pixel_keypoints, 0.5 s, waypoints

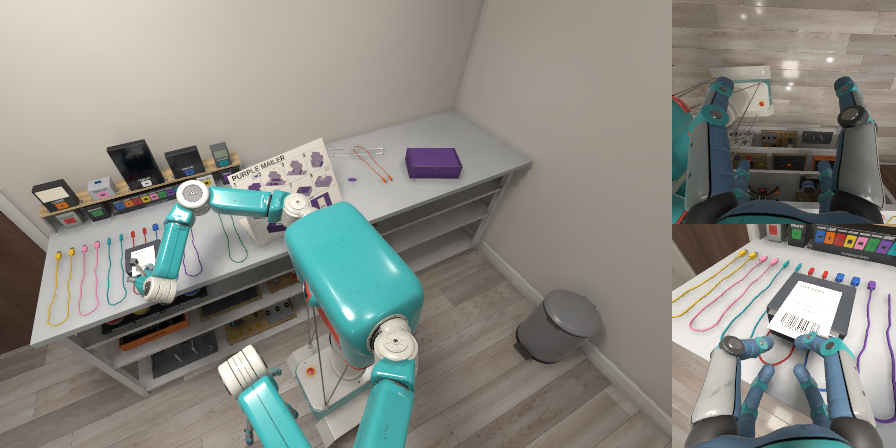R -638 183 1058, -66 -2 75, 74 18 65, 36, tips 0 -24 123, 25 0 123, 0 25 123, -25 0 123. L -162 411 722, 1 69 73, -30 70 -65, 126, tips 0 73 123, 73 0 123, 0 -73 124, -73 0 123. Base. Camera 973, 0 -69 -73

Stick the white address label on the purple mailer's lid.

R317577525298568521320571526i500500500m500501500r499500500 L418742500t500500500i500500500m500500500r500500500 B500500500
